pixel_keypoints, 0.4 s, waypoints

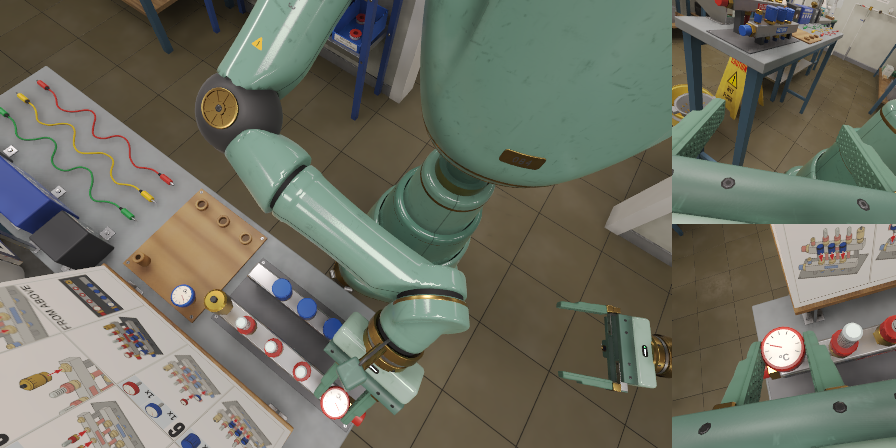R 1 240 461, -48 75 45, -76 -61 21, 38. L 415 208 610, -97 -12 22, 19 -93 33, 110. Base. Camera 673, 6 -38 -92

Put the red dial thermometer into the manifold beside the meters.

R543684555504765558493750540 L805690500
